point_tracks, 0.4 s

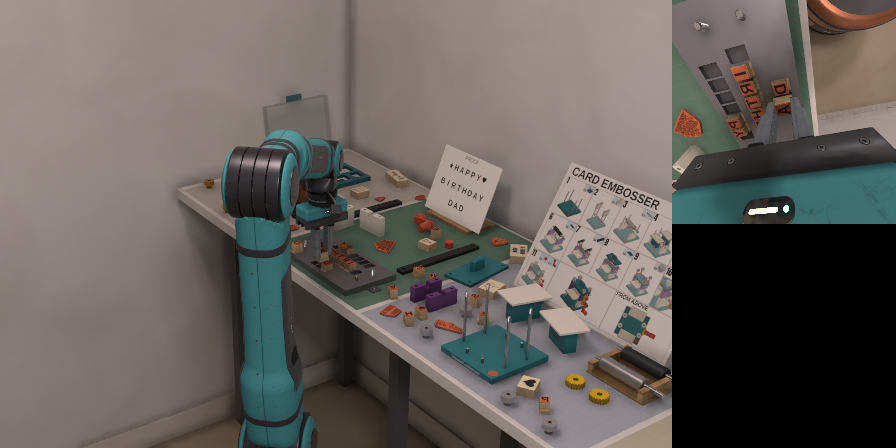R -32 61 2410, 0 91 41, -82 23 -52, 19. Camera 1904, 0 -91 -41
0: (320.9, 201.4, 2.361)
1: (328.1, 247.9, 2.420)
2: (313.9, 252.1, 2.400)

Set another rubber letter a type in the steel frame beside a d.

0: (320.6, 210.3, 2.371)
1: (324.5, 257.4, 2.426)
2: (317.1, 259.6, 2.415)
